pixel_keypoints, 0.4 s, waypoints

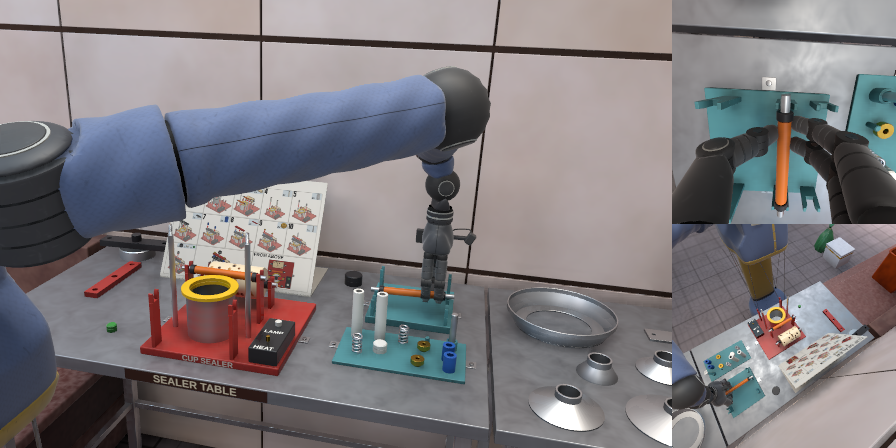R 231 161 1393, -3 95 32, -23 30 -93, 12, tips 0 -17 175, 15 17 178, -15 17 178. Base. Camera 659, 4 -95 -32

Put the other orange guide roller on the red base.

R586452453583525451582529458t500519491i500482494m500481493
